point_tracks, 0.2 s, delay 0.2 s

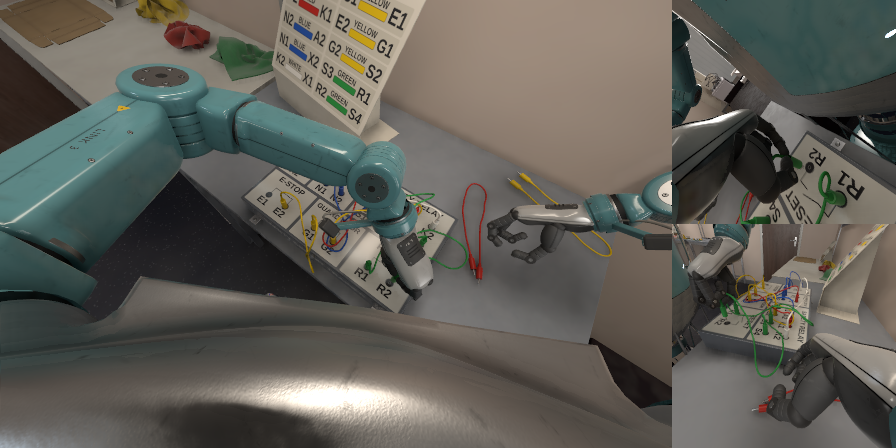R 343 57 459, -31 78 55, -69 -58 44, 9, tips 18 30 106, 17 65 108, 7 43 74. L 117 101 423, 7 42 91, -60 -71 37, 0, tips 18 -36 106, 20 -54 109, 6 -45 63. Base. Camera 1354, 0 -44 -90
0: (551.6, 202.5, 0.393)
1: (509.8, 255.5, 0.453)
2: (495.4, 246.4, 0.465)
3: (0.018, 0.030, 0.106)
4: (0.017, 0.065, 0.108)
5: (0.007, 0.043, 0.074)
10: (412.9, 258.9, 0.315)
11: (393.4, 272.2, 0.427)
12: (400.9, 280.6, 0.419)
13: (0.018, -0.036, 0.106)
14: (0.020, -0.054, 0.109)
15: (0.006, -0.045, 0.063)
base: (0.000, 0.000, 0.000)

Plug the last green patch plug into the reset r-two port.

0: (542.2, 211.6, 0.392)
1: (505.4, 257.1, 0.470)
2: (491.0, 249.9, 0.480)
3: (0.017, 0.030, 0.107)
4: (0.017, 0.064, 0.108)
5: (0.006, 0.044, 0.074)
10: (413.1, 258.9, 0.314)
11: (393.4, 272.0, 0.427)
12: (401.0, 280.6, 0.419)
13: (0.019, -0.045, 0.102)
14: (0.021, -0.044, 0.103)
15: (0.006, -0.044, 0.063)
